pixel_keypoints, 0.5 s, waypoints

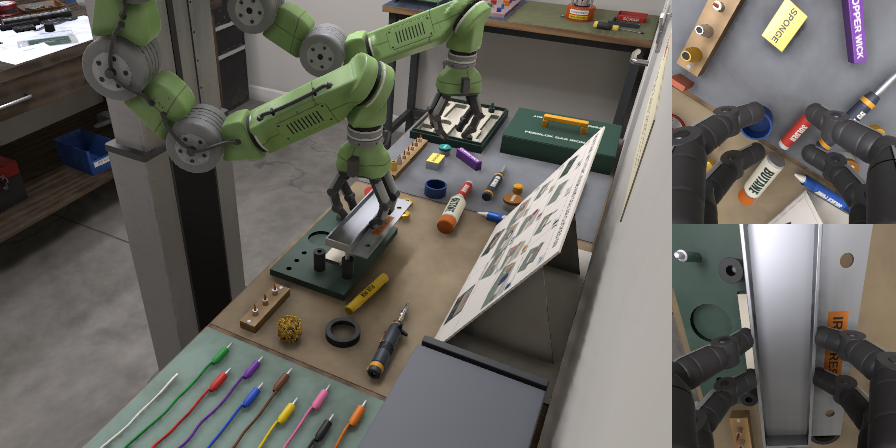R 49 -20 1082, 0 83 56, 88 26 -39, 41, tips 18 -28 146, 18 29 146, -18 29 145, -18 -28 146. L 263 -212 1317, -1 83 56, 99 -7 12, 30, tips 18 23 147, 18 -23 147, -18 -23 147, -18 23 146. Base. Camera 1551, 1 -83 -56

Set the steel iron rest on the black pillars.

R508398509497477506518487511t500529488i500461482m500462483r500541480 L621282500627358500603360500t500500500m500501499r500500500 B500500500
